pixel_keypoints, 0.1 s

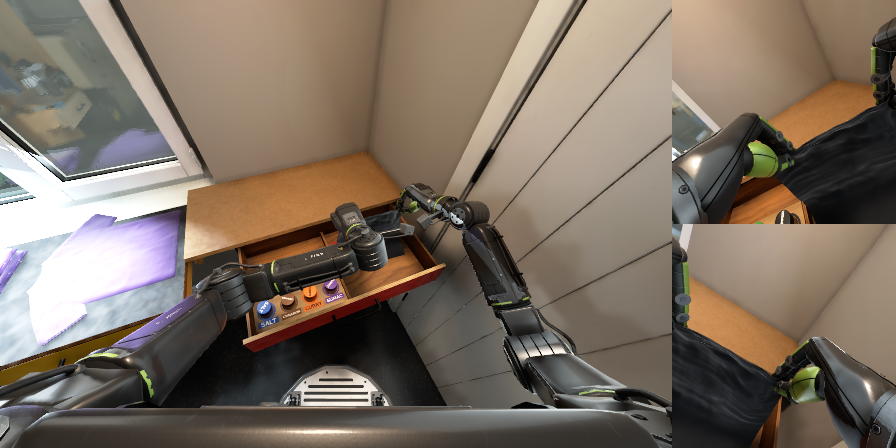R 205 -54 711, -27 30 91, -32 -92 21, 0, tips 14 38 125, 25 48 125, 7 50 127, -10 43 56, -22 41 51. L 42 -3 665, -3 23 97, 33 92 -20, 0, tips 16 -41 125, 26 -49 125, 6 -48 126, -10 -43 56, -22 -41 51. Base. Head 0 50. Camera 716, 0 -64 -77

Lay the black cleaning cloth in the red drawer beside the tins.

R582448534561478527558466530t503524490i496490495m498487492r500500500l501499501 L514479538511501531509492531t501477491i495511495m499510494r500500500l501501500 B500500500 E501500
